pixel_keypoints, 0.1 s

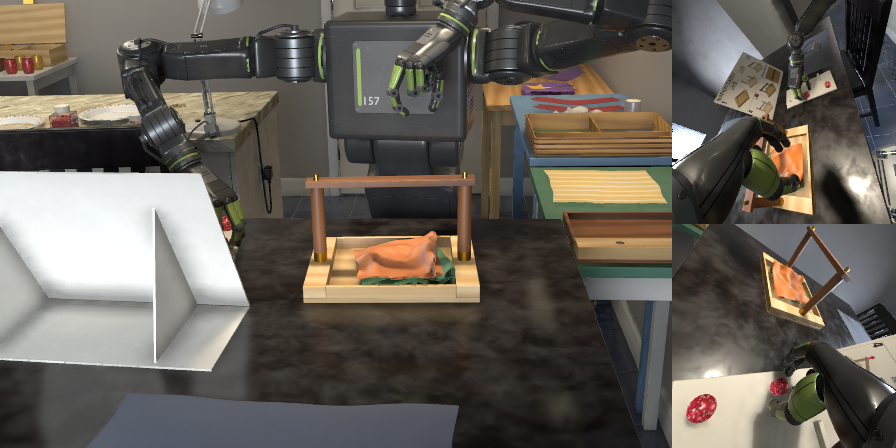R -207 25 1502, 5 94 35, 80 17 -58, 43, tips 15 18 124, 24 76 126, 6 76 125, -10 40 66, -22 39 60. L 142 -203 1437, 4 94 35, 93 -16 32, 42, tips 15 -19 124, 24 -75 125, 7 -76 125, -10 -40 66, -21 -40 59. Base. Camera 1482, -4 -94 -35

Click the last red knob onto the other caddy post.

R379424500376515497395522503t500512500i500487500m500488500r500500500l500500500 L580219500595320499565326501t500500500i500500500m500500500r500500500l500500500 B500500500
